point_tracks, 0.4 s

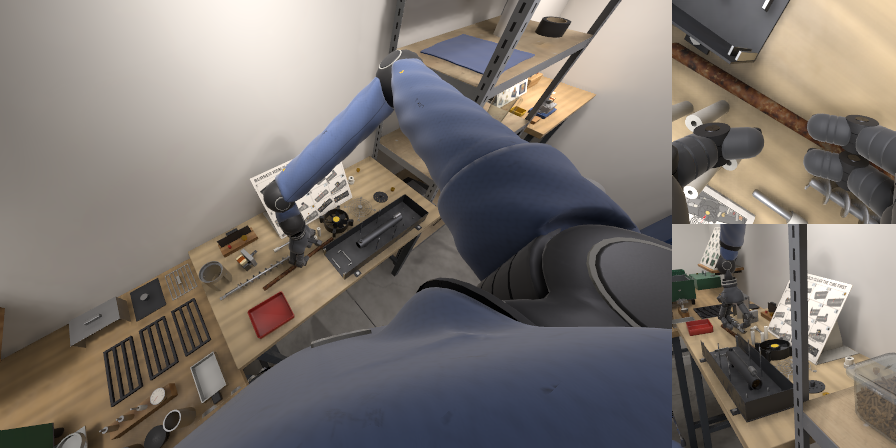R -122 115 930, 6 47 88, -37 83 -42, 31, tips 0 -27 158, 15 27 160, -15 27 160. Base. Head -24 55. Camera 1726, 0 -57 -82
0: (299.7, 239.0, 0.825)
1: (308.2, 245.4, 0.941)
2: (302.9, 256.3, 0.919)
3: (0.000, -0.027, 0.158)
4: (0.015, 0.027, 0.160)
5: (-0.015, 0.027, 0.160)
base: (0.000, 0.000, 0.000)
head: (-0.417, 0.957)

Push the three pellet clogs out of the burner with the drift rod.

0: (297.1, 238.8, 0.812)
1: (301.0, 246.8, 0.927)
2: (302.0, 257.7, 0.902)
3: (0.000, -0.027, 0.157)
4: (0.015, 0.023, 0.159)
5: (-0.015, 0.023, 0.159)
